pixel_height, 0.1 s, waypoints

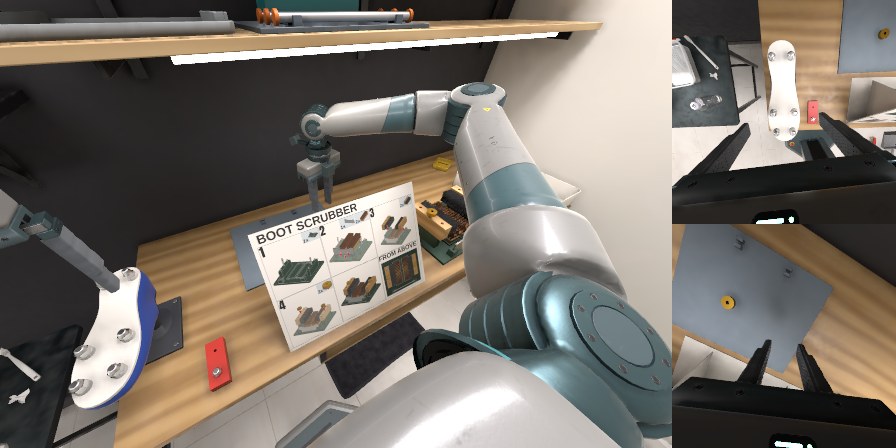R -45 462 576, 1 100 0, 67 -1 74, 47. L -400 300 145, 0 100 0, 82 0 57, 128. Base. Camera 590, 0 69 72, 100 0 0

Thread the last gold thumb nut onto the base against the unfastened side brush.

R307209120500490500500 L048306290500500500500 B500500500
